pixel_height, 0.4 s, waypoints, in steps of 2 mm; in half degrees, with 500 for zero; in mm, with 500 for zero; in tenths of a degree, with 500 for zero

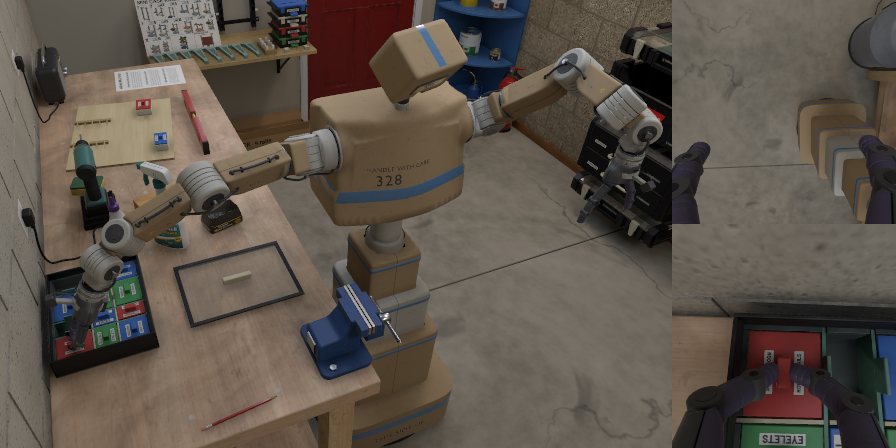R -582 1031 820, -43 89 -18, -39 0 92, 5, tips 0 -11 145, 0 11 146. L 683 817 1075, 0 100 0, -92 0 -39, 126, tips 0 75 146, 0 -74 147. Base. Camera 1965, 1 63 78, 100 -2 0

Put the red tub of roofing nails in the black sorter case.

R073340467500500500505t500497500i500503500 L605210574500500500500
